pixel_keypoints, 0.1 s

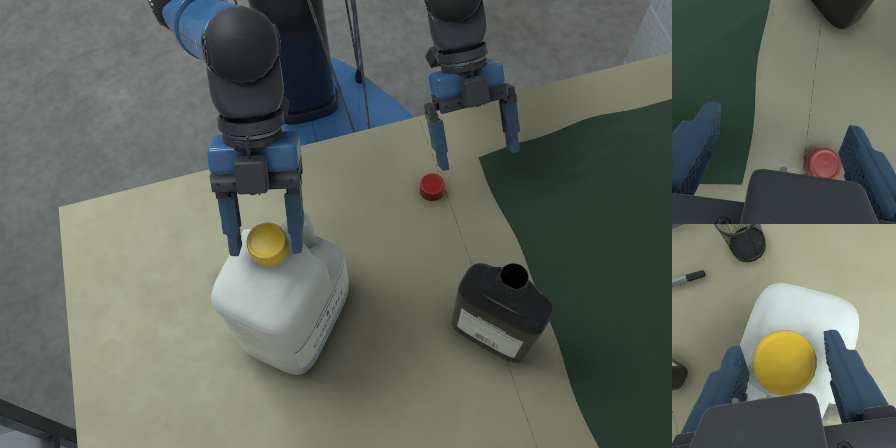R -80 19 814, 7 89 45, -100 5 6, 60. L 205 -105 1029, 22 90 38, -97 25 -3, 94. Camera 1006, -8 -43 -90

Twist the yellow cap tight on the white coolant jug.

R388390499461503509399548491 L627270500
